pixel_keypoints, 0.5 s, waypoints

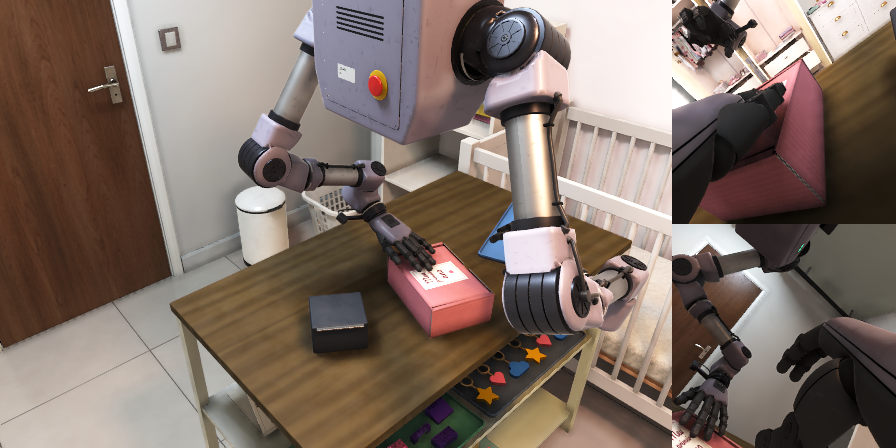R 344 64 1131, -47 7 88, -30 -95 -9, 59, tips 15 10 124, 24 84 125, 5 85 125, -11 40 66, -27 38 60. L 152 112 1377, 21 94 28, -62 -10 78, 28, tips 55 -104 74, 30 -143 97, 5 -151 105, -20 -142 101, -44 -122 85. Base. Camera 1656, -3 -85 -52

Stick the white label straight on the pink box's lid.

R713544500671574500660516500t500500500i500500500m500500500r500500500l500500500 L549502500550566502565571498t500500500i500500500m500498498r500498496l499500500 B500500500
